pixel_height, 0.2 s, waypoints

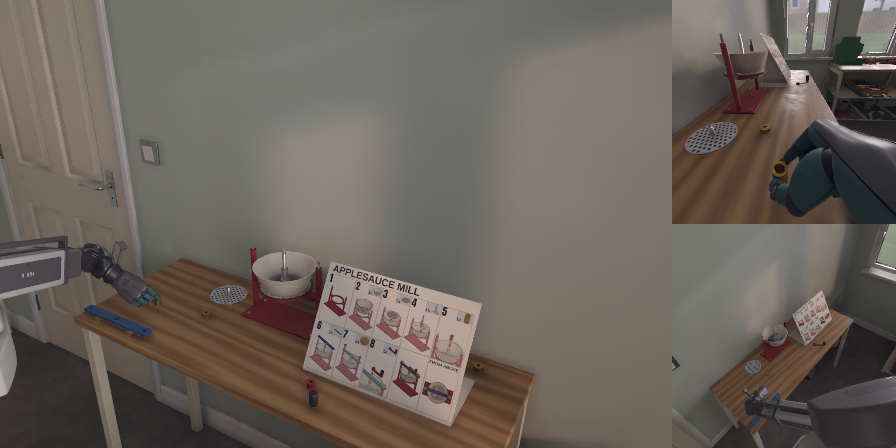R -555 939 1509, 43 79 44, 72 0 -70, 1, tips 15 31 121, 16 62 122, 7 32 72, -8 29 65, -17 31 56. Base. Camera 995, 0 41 91, 100 -1 0

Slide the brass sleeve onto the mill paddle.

R161286085500497500499t501512496i501489497m500500499r500500498l500500501
